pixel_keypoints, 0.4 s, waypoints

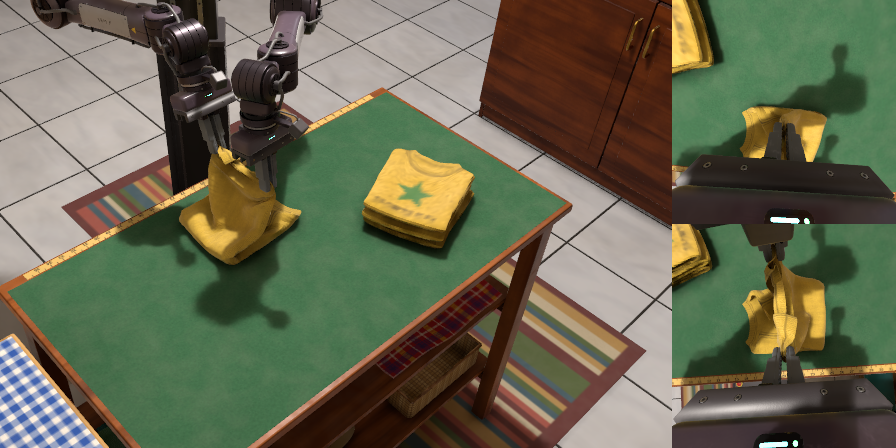R -230 -151 1549, 20 87 46, -72 45 -53, 7. L -125 -76 1477, 4 79 62, -67 48 -57, 6. Base. Camera 1121, 6 -72 -69

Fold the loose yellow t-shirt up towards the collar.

R371304513393385515380395513 L430357514428447511440435513 B500500500
